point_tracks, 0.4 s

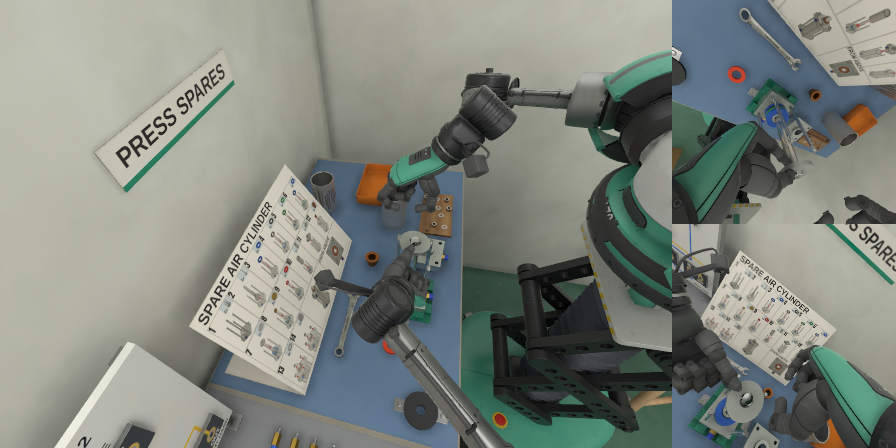R 139 -24 624, 10 71 70, -97 -8 22, 14, tips 17 26 106, 17 68 108, 7 43 74, -10 40 66, -21 39 60. L 142 59 618, 46 -65 60, -8 -70 -71, 0, tips 15 -36 124, 17 -54 126, 6 -45 62, -10 -43 56, -22 -42 51. Base. Camera 729, -10 -67 -74
0: (410.3, 158.2, 0.540)
1: (415.1, 211.3, 0.620)
2: (397.2, 210.0, 0.627)
3: (0.017, 0.026, 0.106)
4: (0.017, 0.068, 0.108)
5: (0.007, 0.043, 0.074)
6: (-0.010, 0.040, 0.066)
7: (-0.021, 0.039, 0.060)
10: (386.1, 303.7, 0.546)
11: (409.0, 250.3, 0.611)
12: (408.2, 256.9, 0.625)
13: (0.015, -0.036, 0.124)
14: (0.017, -0.054, 0.126)
15: (0.006, -0.045, 0.062)
16: (-0.010, -0.043, 0.056)
17: (-0.022, -0.042, 0.051)
base: (0.000, 0.000, 0.000)

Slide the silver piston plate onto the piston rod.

0: (405.7, 149.0, 0.554)
1: (414.3, 201.4, 0.634)
2: (390.1, 200.1, 0.644)
3: (0.016, 0.017, 0.107)
4: (0.016, 0.077, 0.108)
5: (0.007, 0.043, 0.073)
7: (-0.021, 0.039, 0.059)
10: (386.2, 309.6, 0.562)
11: (408.5, 257.0, 0.627)
12: (407.7, 263.2, 0.641)
13: (0.016, -0.044, 0.122)
14: (0.018, -0.045, 0.123)
15: (0.006, -0.044, 0.063)
16: (-0.011, -0.043, 0.056)
17: (-0.021, -0.041, 0.051)
